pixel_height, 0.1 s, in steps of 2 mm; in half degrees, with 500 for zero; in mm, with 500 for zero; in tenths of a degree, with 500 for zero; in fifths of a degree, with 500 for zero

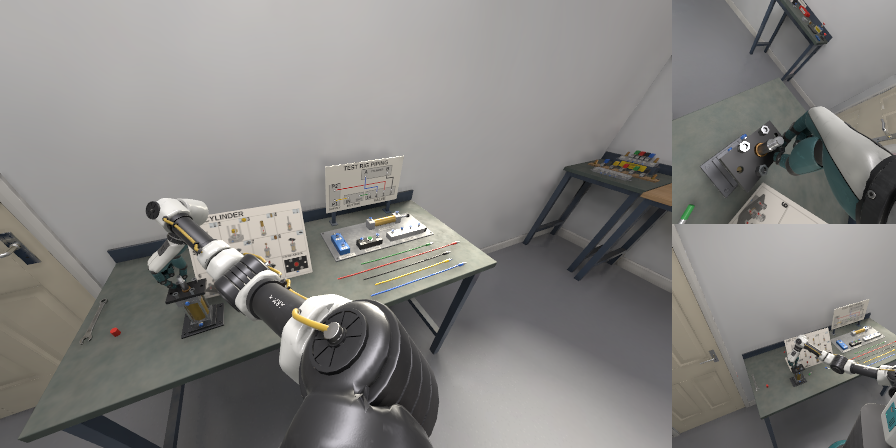R -472 527 446, 0 100 0, -74 0 -67, 2, tips 14 35 125, 16 58 126, 7 45 70, -10 41 63, -22 41 56. Base. Head -74 35. Camera 1564, 0 57 82, 100 0 0

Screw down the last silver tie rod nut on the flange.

R176281519500500500505t501496500i498505500m500500499r500500500l500500500 B500500500 E500500
